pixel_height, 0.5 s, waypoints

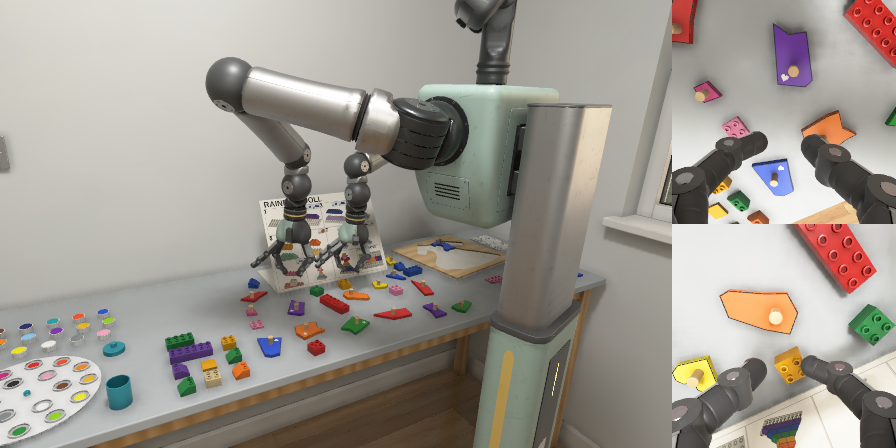R 58 517 1211, -6 100 -1, -99 -6 -9, 24, tips 0 -22 145, 23 103 129, 0 20 147, -23 103 129. L -107 464 1057, -5 100 1, 98 6 -19, 24, tips 0 22 145, 23 -100 131, 0 -20 146, -23 -100 131. Base. Camera 608, 1 30 95, 100 -3 0

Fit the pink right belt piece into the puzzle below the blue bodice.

R349266091500500500499t500500500i500500500m500500500r500500500 L291269144500500500500t500500500i500497497m500500500r500497497 B549624504
